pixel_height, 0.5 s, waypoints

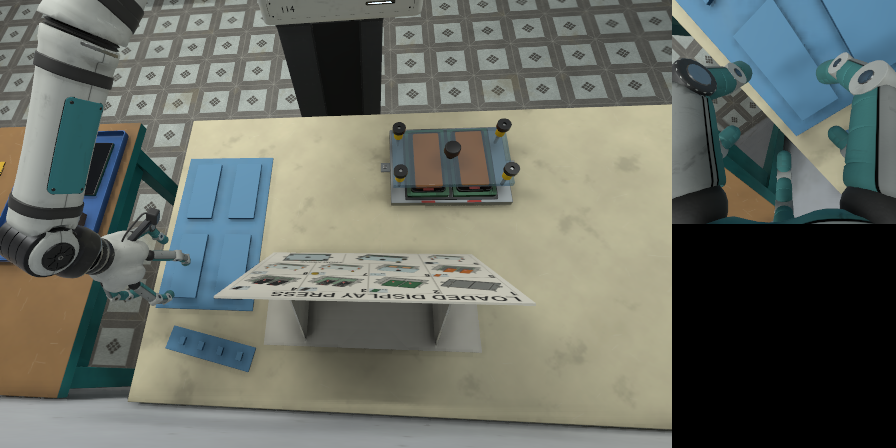R -425 659 200, 5 99 15, -9 15 -98, 101, tips 0 -59 147, 56 -18 147, 34 48 146, -34 48 147, -55 -18 146. Base. Camera 739, -9 92 39, 100 10 0

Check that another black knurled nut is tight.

R155268080500500500501t500500500i500499500m500500500r500500500l500500500 B572498500
